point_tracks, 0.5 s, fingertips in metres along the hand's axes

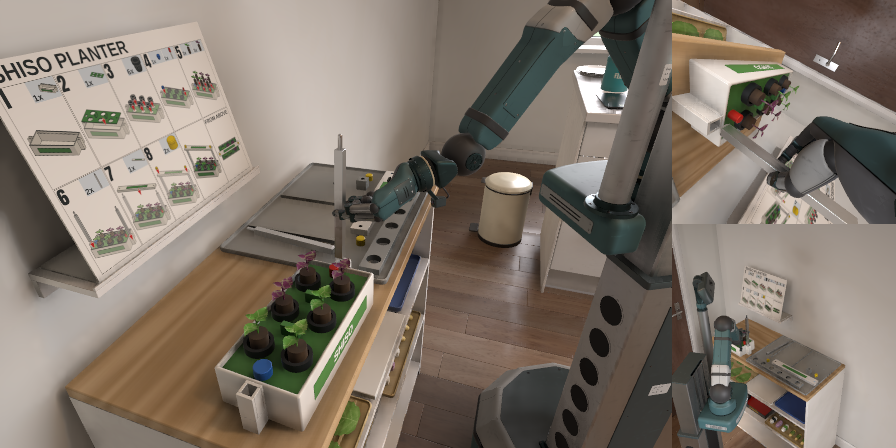R 12 -28 808, -87 11 47, -35 54 -77, 4, tips 16 32 125, 16 59 126, 7 44 65. Base. Camera 1438, -4 -86 -51
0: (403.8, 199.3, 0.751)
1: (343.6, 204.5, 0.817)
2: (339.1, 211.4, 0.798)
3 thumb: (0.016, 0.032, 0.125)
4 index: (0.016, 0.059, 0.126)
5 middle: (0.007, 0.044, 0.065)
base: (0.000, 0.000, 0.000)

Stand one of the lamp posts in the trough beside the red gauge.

0: (403.3, 201.1, 0.752)
1: (343.4, 207.6, 0.817)
2: (339.9, 213.8, 0.803)
3 thumb: (0.017, 0.039, 0.123)
4 index: (0.017, 0.052, 0.124)
5 middle: (0.006, 0.044, 0.065)
base: (0.000, 0.000, -0.001)
